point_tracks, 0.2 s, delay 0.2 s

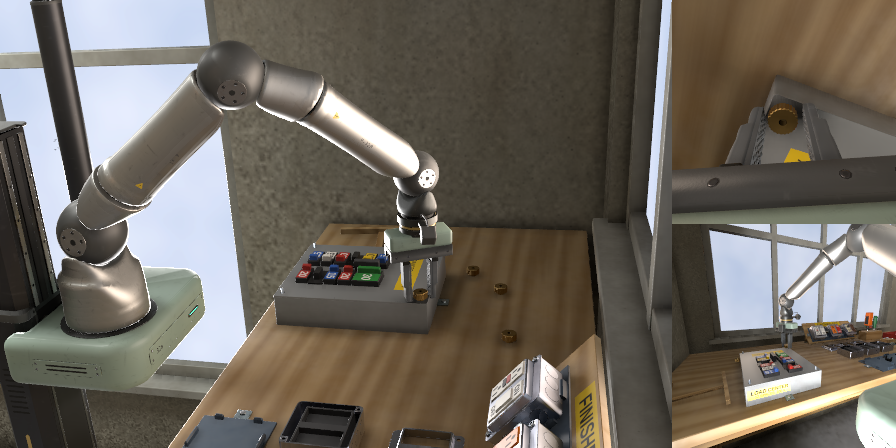R 150 122 1407, 7 93 36, -98 13 -16, 33. Camera 703, -7 -93 -36
0: (416.8, 228.9, 1.364)
1: (432.9, 288.9, 1.412)
2: (404.7, 293.2, 1.403)

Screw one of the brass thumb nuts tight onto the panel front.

0: (416.8, 228.7, 1.364)
1: (423.9, 289.7, 1.410)
2: (413.8, 292.0, 1.405)
